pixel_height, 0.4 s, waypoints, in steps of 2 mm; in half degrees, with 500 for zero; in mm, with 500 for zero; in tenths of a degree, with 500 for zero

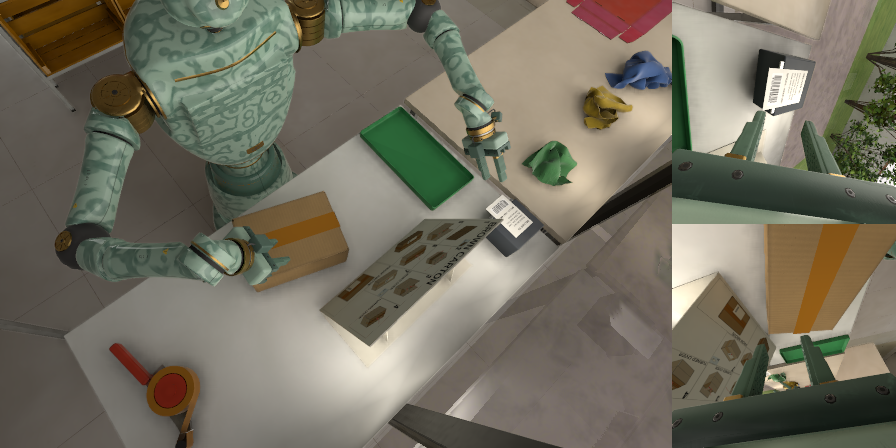R -93 764 255, 46 82 34, -60 0 80, 40. L 468 840 507, 45 67 -59, 41 -74 -53, 44. Base. Camera 1765, 4 92 39, 100 -5 0

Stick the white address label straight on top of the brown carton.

R277251500 L492177458499500498500 B500500500
